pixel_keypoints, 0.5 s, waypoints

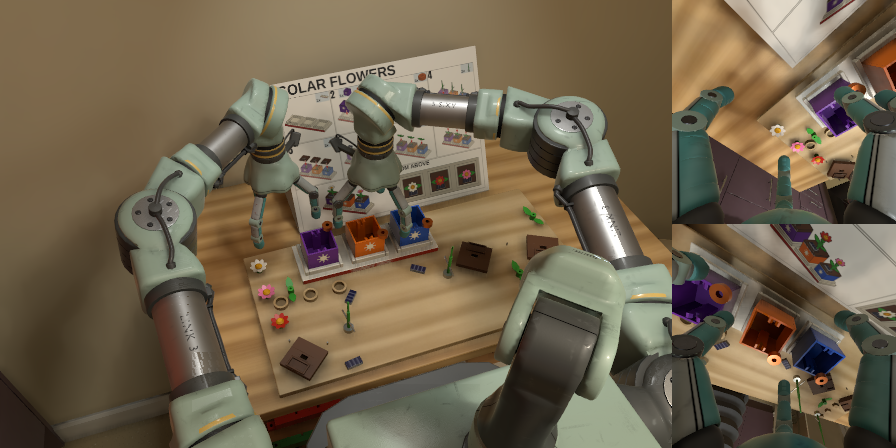R 70 -21 1045, 4 69 72, 95 -24 18, 122, tips 0 -69 147, 60 34 147, -60 35 147. L -107 -16 1045, 3 69 73, 100 -9 4, 122, tips 0 69 147, 60 -34 147, -60 -34 147. Base. Camera 847, -3 -69 -73

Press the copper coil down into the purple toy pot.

R537414511501500511569475510t500500500i500500500m500500499 L435425509481491509403502508t500500500i500500500m500500500 B500500500
